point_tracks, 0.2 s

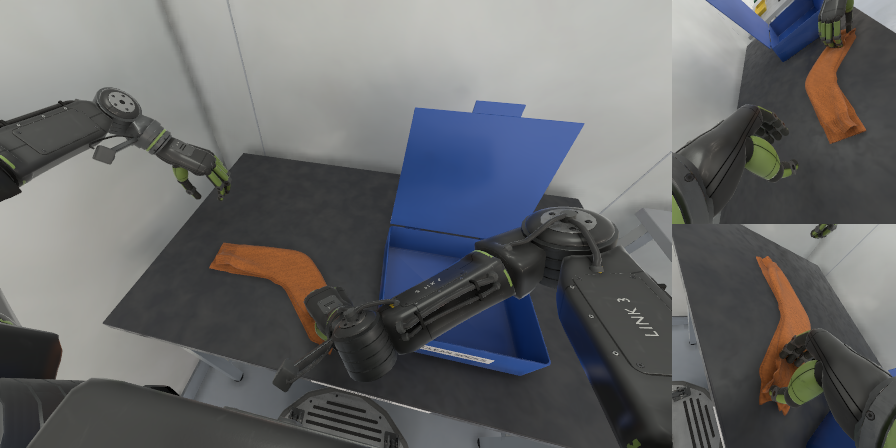R -29 208 515, -1 64 77, -47 -68 56, 46, tips 14 16 124, 21 77 125, 4 77 125, -12 78 122, -28 80 109. L -309 -71 608, -1 65 76, -100 1 -1, 41, tips 15 -19 125, 21 -75 125, 4 -75 125, -13 -75 122, -28 -78 109. Base. Head 11 49. Camera 1341, 0 -66 -75
0: (318.6, 300.3, 0.423)
1: (328.3, 339.0, 0.497)
2: (314.1, 309.7, 0.534)
3: (0.014, 0.016, 0.124)
4: (0.021, 0.077, 0.125)
5: (0.004, 0.077, 0.125)
6: (-0.012, 0.078, 0.122)
7: (-0.028, 0.080, 0.109)
10: (185.9, 150.4, 0.517)
11: (195.1, 193.6, 0.607)
12: (220.6, 193.5, 0.608)
13: (0.015, -0.019, 0.125)
14: (0.021, -0.075, 0.125)
15: (0.004, -0.075, 0.125)
16: (-0.013, -0.075, 0.122)
17: (-0.028, -0.078, 0.109)
base: (0.000, 0.000, 0.000)
head: (0.201, 0.852)

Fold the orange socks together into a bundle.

0: (319.1, 301.9, 0.427)
1: (328.9, 340.3, 0.500)
2: (314.6, 310.7, 0.538)
3: (0.015, 0.016, 0.125)
4: (0.021, 0.078, 0.125)
5: (0.004, 0.078, 0.125)
10: (186.1, 150.4, 0.518)
11: (195.3, 193.6, 0.608)
12: (220.7, 193.5, 0.609)
13: (0.015, -0.018, 0.125)
14: (0.021, -0.074, 0.125)
16: (-0.013, -0.076, 0.122)
head: (0.199, 0.851)
